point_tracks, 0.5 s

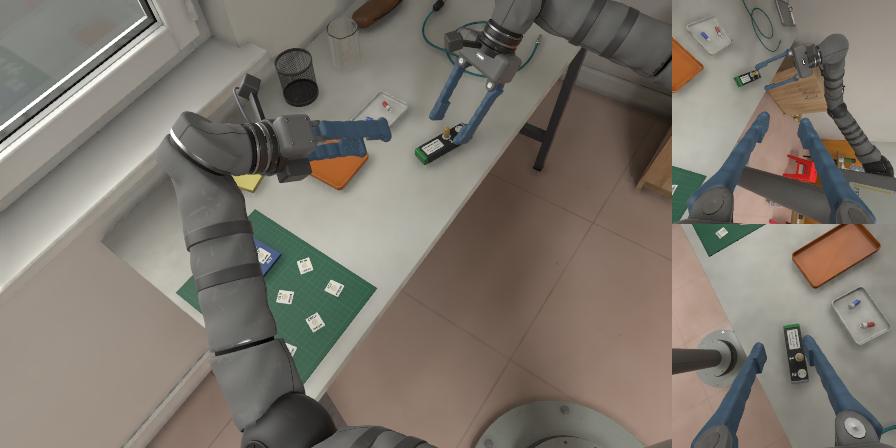R 216 -188 931, -32 69 65, -50 -71 50, 58. L 45 -123 714, 82 -17 55, 51 -24 -83, 46. Camera 807, -12 -51 -85
0: (482.6, 66.2, 0.853)
1: (462.9, 136.1, 0.911)
2: (437.1, 110.9, 0.950)
10: (294.5, 144.0, 0.648)
11: (379.6, 128.4, 0.687)
12: (353.8, 145.9, 0.741)

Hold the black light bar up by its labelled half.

0: (471.6, 68.1, 0.862)
1: (454.2, 137.0, 0.923)
2: (429.2, 111.9, 0.962)
10: (297.7, 138.7, 0.653)
11: (382.3, 122.3, 0.690)
12: (357.5, 141.6, 0.745)
